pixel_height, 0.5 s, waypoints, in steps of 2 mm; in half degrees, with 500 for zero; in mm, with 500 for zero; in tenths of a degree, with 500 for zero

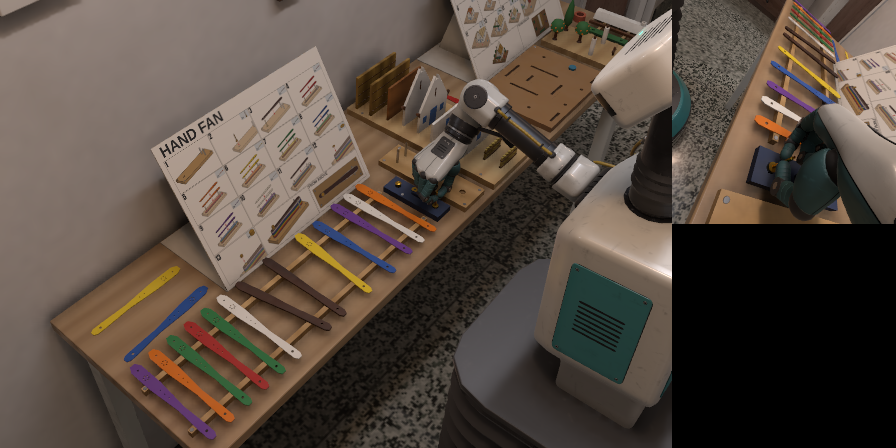R 199 1054 1096, -5 100 -4, -76 -7 -65, 0, tips 18 36 106, 19 52 107, 6 44 69, -10 41 62, -21 40 56. Base. Camera 1866, 0 72 70, 100 0 0

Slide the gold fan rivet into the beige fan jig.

R449188409500500500500t500501500i500499499m500500500r500501499l500500500
